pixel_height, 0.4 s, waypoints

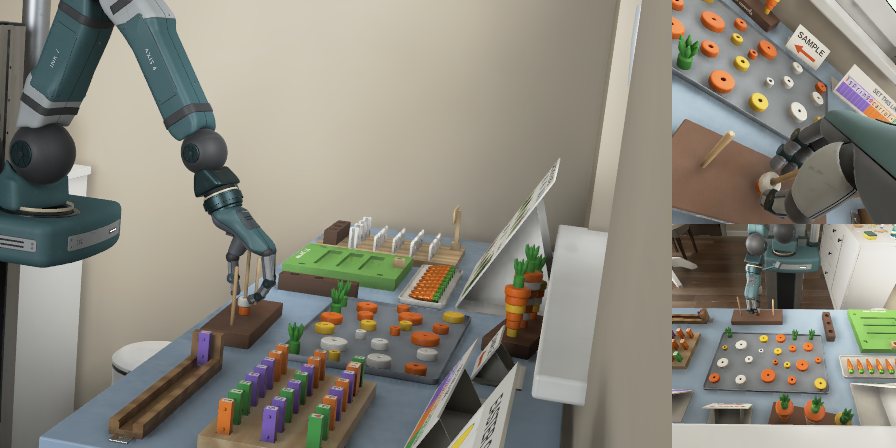R -104 452 1780, -9 100 5, 87 10 -48, 22, tips 15 29 124, 24 66 125, 7 66 125. Base. Camera 515, 2 18 98, 100 -10 0

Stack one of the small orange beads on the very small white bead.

R258232161500498500510t500494500i500505500m500505500
